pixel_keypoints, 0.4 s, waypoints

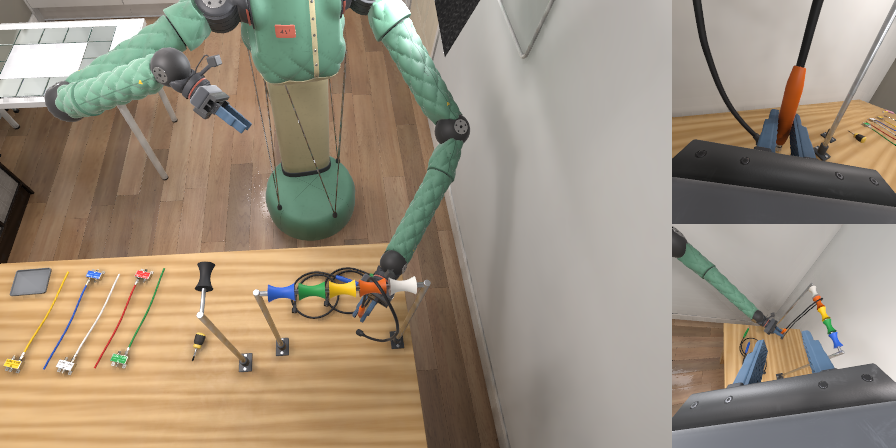R -227 -240 1023, 77 61 19, -3 34 -94, 50. L 72 279 1277, -55 73 -40, -83 -48 27, 17. Camera 1463, 0 -48 -88

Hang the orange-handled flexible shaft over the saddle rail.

R366303500 L542589501519633499524638503
